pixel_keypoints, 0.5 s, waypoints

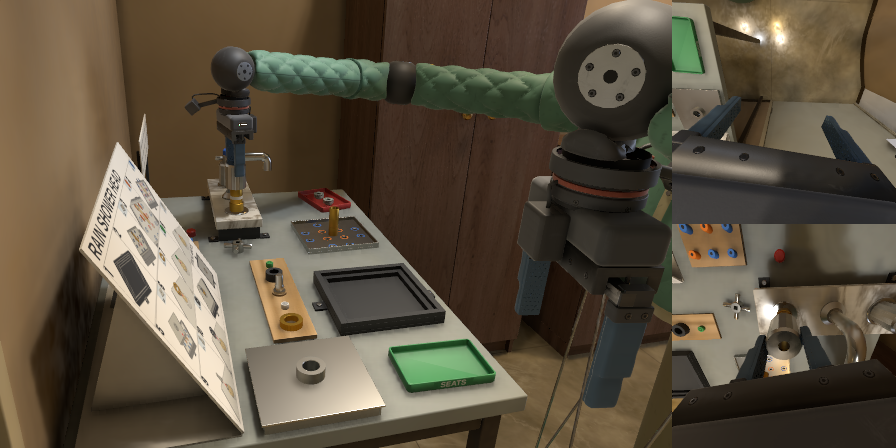R -219 -123 1168, -5 92 38, -46 -36 81, 44. L 180 93 429, -4 92 38, 9 38 -92, 110. Base. Camera 493, 5 -92 -38

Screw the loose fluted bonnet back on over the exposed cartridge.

R398337502403424505396414499 L756460501767750501688608501 B500500500
